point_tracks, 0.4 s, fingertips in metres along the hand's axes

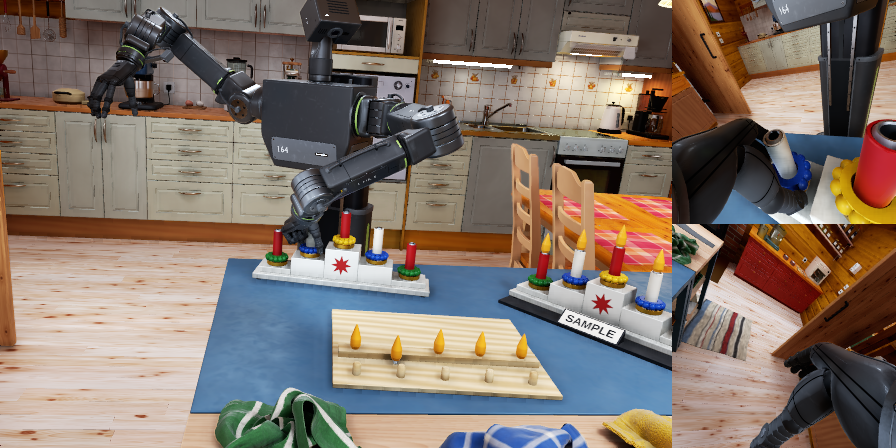R -490 -252 1335, -7 96 27, -42 22 -88, 81, tips 13 -10 103, 18 89 104, 3 90 105, -11 90 102, -24 88 86. L -57 50 1326, 26 82 52, 67 23 -70, 31, tips 13 -9 104, 13 -69 105, 5 -37 53, -9 -35 47, -18 -35 43. Base. Camera 480, 7 -96 -26
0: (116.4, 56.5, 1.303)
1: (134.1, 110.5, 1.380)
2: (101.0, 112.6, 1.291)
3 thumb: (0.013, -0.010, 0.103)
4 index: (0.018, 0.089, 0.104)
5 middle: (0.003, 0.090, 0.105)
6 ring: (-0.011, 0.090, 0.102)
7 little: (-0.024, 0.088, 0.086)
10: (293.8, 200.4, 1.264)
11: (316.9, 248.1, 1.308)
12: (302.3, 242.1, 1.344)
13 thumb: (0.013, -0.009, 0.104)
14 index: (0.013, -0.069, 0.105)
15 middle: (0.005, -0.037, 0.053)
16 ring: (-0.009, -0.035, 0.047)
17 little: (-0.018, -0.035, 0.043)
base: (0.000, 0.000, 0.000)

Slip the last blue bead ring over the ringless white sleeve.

0: (116.4, 56.6, 1.303)
1: (134.1, 110.5, 1.380)
2: (100.9, 112.7, 1.291)
10: (293.8, 200.4, 1.264)
11: (317.8, 248.4, 1.306)
12: (301.6, 241.8, 1.346)
13 thumb: (0.012, -0.004, 0.104)
14 index: (0.013, -0.074, 0.105)
